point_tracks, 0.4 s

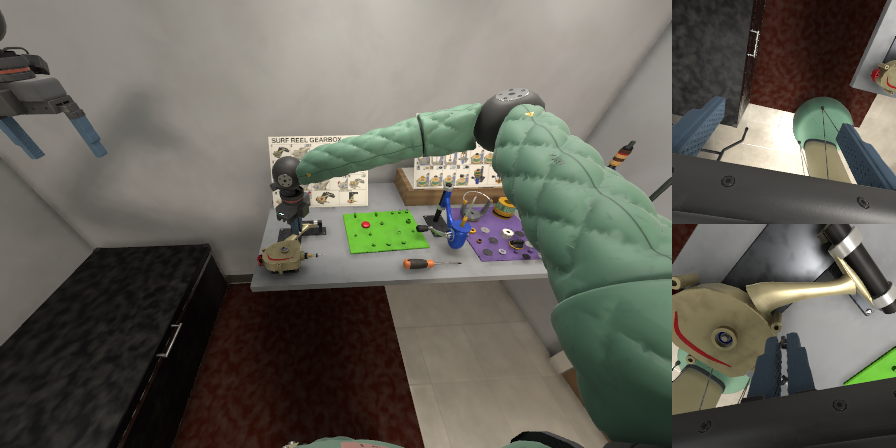R -127 19 758, 0 75 66, 48 -58 66, 8. L -533 -145 455, 0 75 66, 100 -4 5, 110. Base. Head -4 41. Camera 1426, 0 -75 -66
0: (291.9, 198.8, 0.679)
1: (293.9, 231.3, 0.749)
2: (298.9, 226.3, 0.767)
10: (9.0, 79.1, 0.376)
11: (100.0, 148.9, 0.459)
12: (30.3, 150.6, 0.452)
base: (0.000, 0.000, 0.000)
head: (-0.070, 0.724)

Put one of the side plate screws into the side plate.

0: (289.9, 203.3, 0.684)
1: (292.8, 234.5, 0.756)
2: (295.8, 230.6, 0.770)
10: (9.7, 79.1, 0.377)
11: (100.6, 148.8, 0.459)
12: (30.9, 150.5, 0.452)
